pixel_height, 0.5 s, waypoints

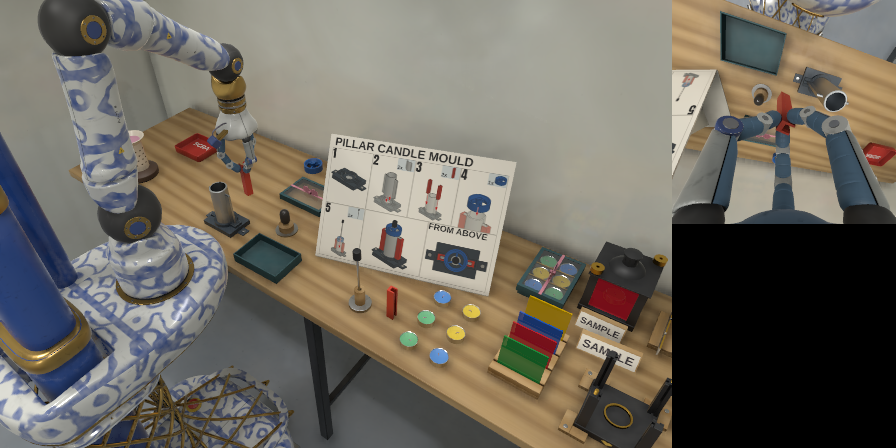R -253 664 1008, -2 100 0, -62 -1 78, 11, tips 0 -12 144, 13 5 146, -14 6 146. Base. Camera 885, -3 65 76, 100 5 0

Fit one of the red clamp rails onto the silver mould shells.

R221162210502474501489t500508496i482495491m516495492 B500500500
